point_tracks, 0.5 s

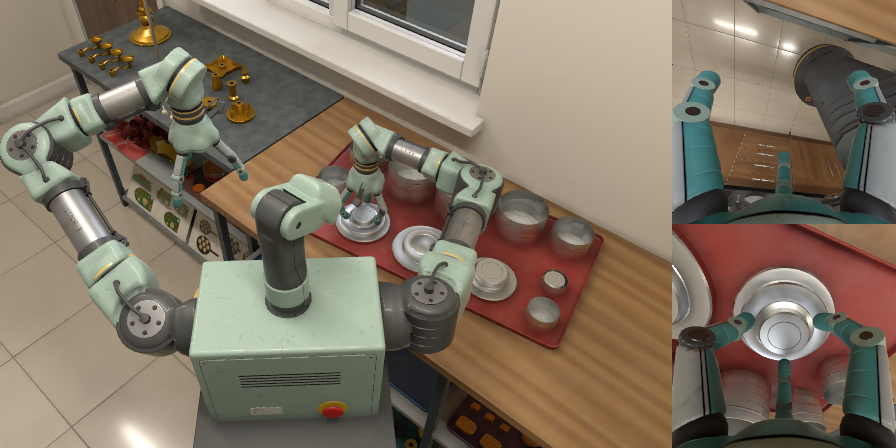R 71 -33 1491, 0 68 73, -71 -52 48, 74, tips 0 -45 147, 39 23 146, -39 23 147. L -273 -98 1193, 0 69 73, 100 -3 3, 142, tips 0 82 147, 71 -41 147, -71 -41 147. Base. Camera 1919, 0 -68 -73
0: (364.8, 175.1, 1.404)
1: (376.5, 219.3, 1.469)
2: (349.6, 200.9, 1.514)
3: (0.000, -0.045, 0.147)
4: (0.039, 0.023, 0.146)
5: (-0.039, 0.023, 0.147)
10: (191.2, 127.9, 1.106)
11: (241.6, 173.9, 1.195)
12: (162.0, 176.2, 1.191)
13: (0.000, 0.082, 0.147)
14: (0.071, -0.041, 0.147)
15: (-0.071, -0.041, 0.147)
base: (0.000, 0.000, 0.000)

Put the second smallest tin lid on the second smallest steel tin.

0: (364.7, 177.0, 1.408)
1: (375.2, 220.2, 1.475)
2: (350.5, 203.2, 1.516)
3: (0.000, -0.040, 0.147)
4: (0.035, 0.020, 0.146)
5: (-0.035, 0.020, 0.147)
10: (191.1, 128.0, 1.106)
11: (241.5, 174.0, 1.195)
12: (161.9, 176.3, 1.191)
